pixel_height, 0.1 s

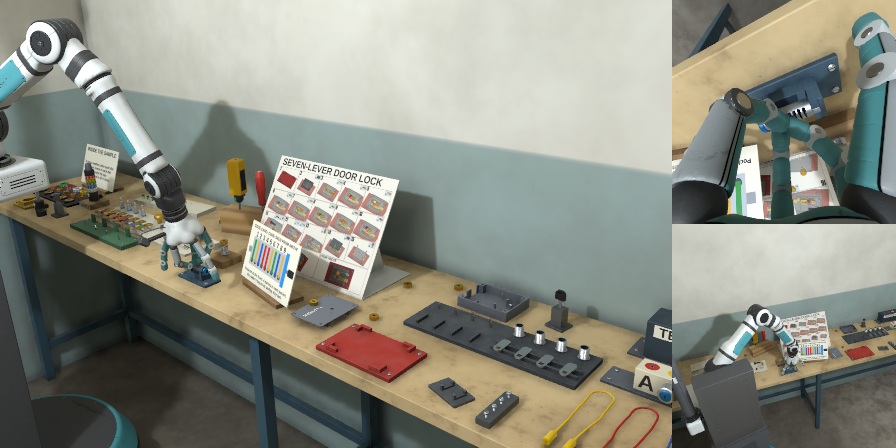R -394 702 1626, 17 97 19, 50 -25 83, 0, tips 0 -5 132, 89 -29 145, 5 5 132, -7 5 132, -89 -29 145. Base. Camera 750, -2 35 94, 100 5 0

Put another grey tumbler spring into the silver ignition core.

R195264046t500510492i500500500m490489486r513490486l500500500 B500500500
